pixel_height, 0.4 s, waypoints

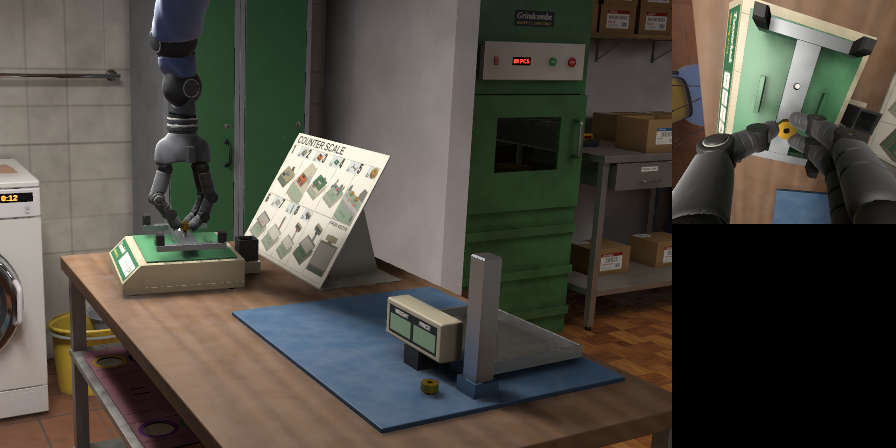R -294 367 1693, 0 100 0, 86 0 52, 11, tips 0 -17 175, 15 16 178, -15 16 177. Base. Camera 493, 1 21 98, 100 -3 0

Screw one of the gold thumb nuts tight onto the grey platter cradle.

R182223117500500500489t500521490i500481492m500483493 B500500500
